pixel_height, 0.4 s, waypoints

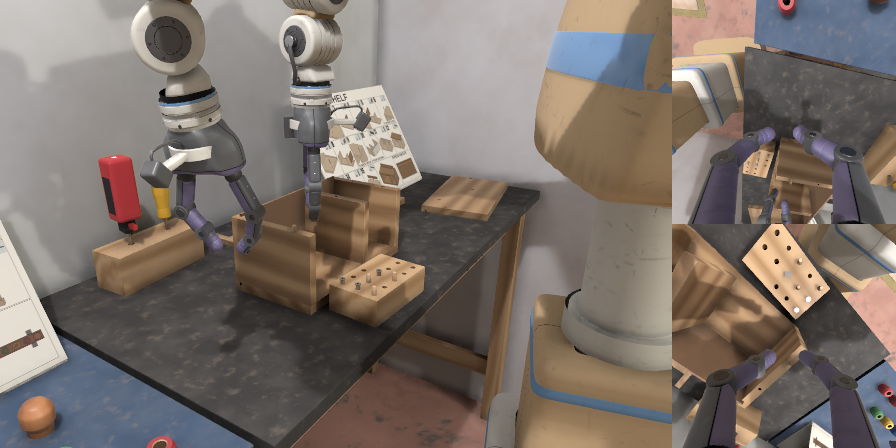R -36 255 760, -1 100 0, 13 0 -99, 26, tips 0 -18 146, 0 25 151. L -126 238 567, 14 98 16, -94 7 35, 20, tips 0 19 146, 0 -18 147. Base. Camera 430, 0 36 93, 100 0 0

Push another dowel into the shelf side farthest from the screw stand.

R369246107500500499491t500500500i500491496 L228241192500500500499t500500500i500500500 B500500500
